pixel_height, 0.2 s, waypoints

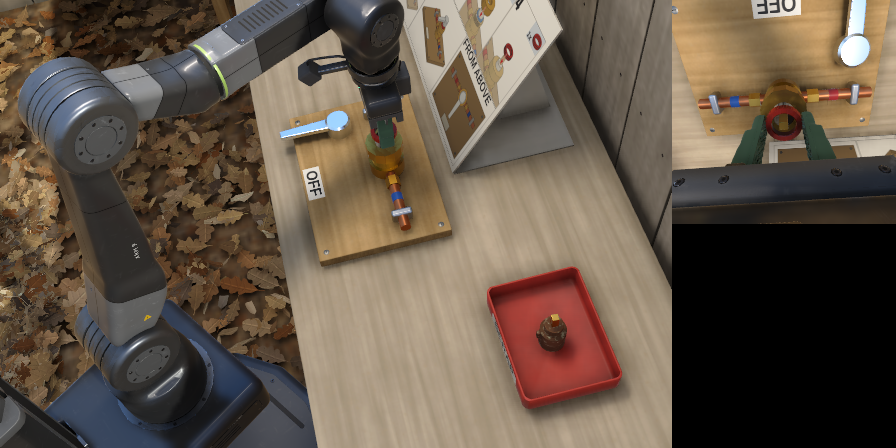R -70 980 774, 0 100 0, -20 0 98, 37. Base. Camera 1090, -12 84 53, 99 14 0

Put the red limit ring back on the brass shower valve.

R381129107500500500463 B500500500
